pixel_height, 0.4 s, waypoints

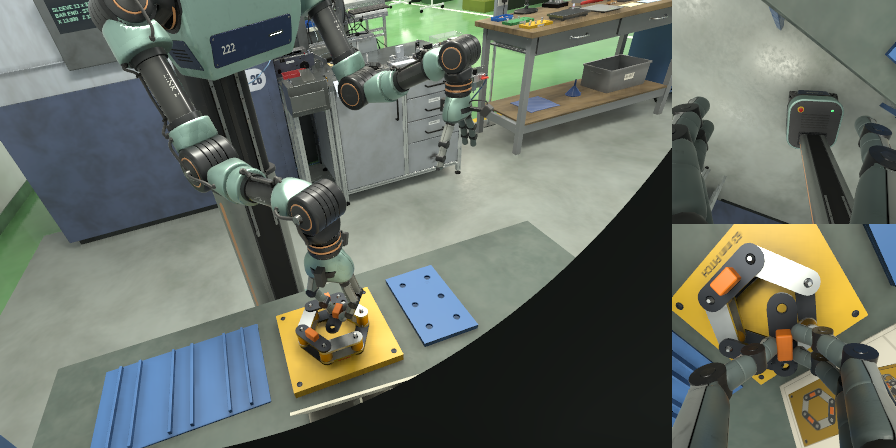R -76 567 519, 0 100 0, 94 0 -33, 10, tips 0 -13 145, 12 14 147, -12 14 147. L 240 470 916, 0 100 0, -67 0 -74, 126, tips 0 75 145, 12 -74 147, -12 -74 147. Base. Camera 680, -8 58 81, 99 14 0

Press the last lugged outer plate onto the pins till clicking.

R355308100500487500490t500513495i500486494m500487495 L455151210500500500500
